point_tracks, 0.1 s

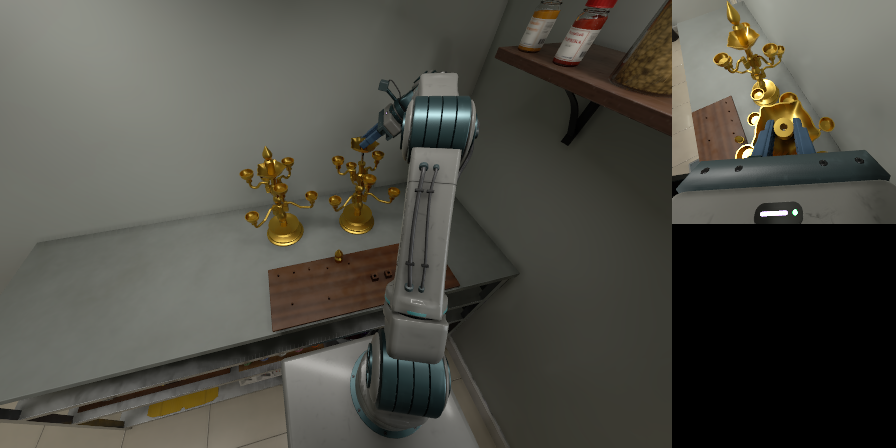R 90 -261 781, -68 41 61, 15 -74 66, 25. Base. Camera 783, 0 -66 -75
0: (394.9, 115.0, 0.708)
1: (363.0, 144.3, 0.766)
2: (364.0, 136.9, 0.796)
base: (0.000, 0.000, 0.000)

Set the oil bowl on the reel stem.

0: (394.3, 116.8, 0.709)
1: (362.8, 143.7, 0.777)
2: (363.3, 140.2, 0.790)
